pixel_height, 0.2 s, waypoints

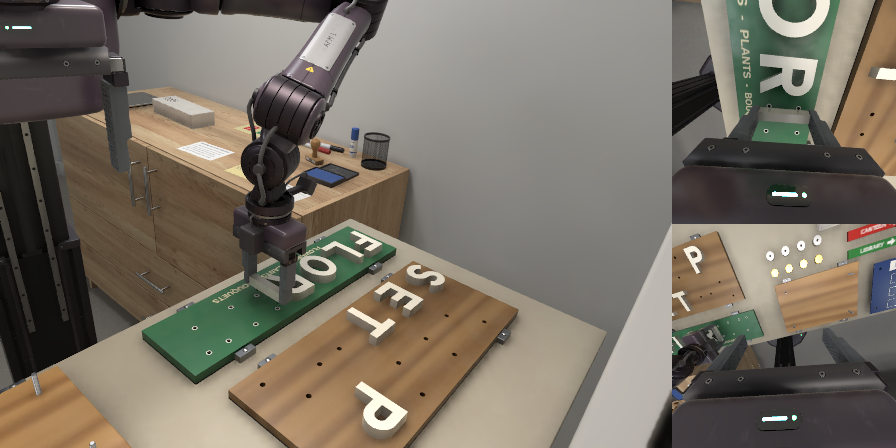R -221 157 360, 0 100 0, -76 0 -65, 110. L -69 445 630, 0 100 0, 77 0 -64, 69. Base. Camera 479, 4 46 89, 100 -9 0

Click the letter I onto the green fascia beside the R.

R039166322500500500500 L266287029500500500486 B500500500
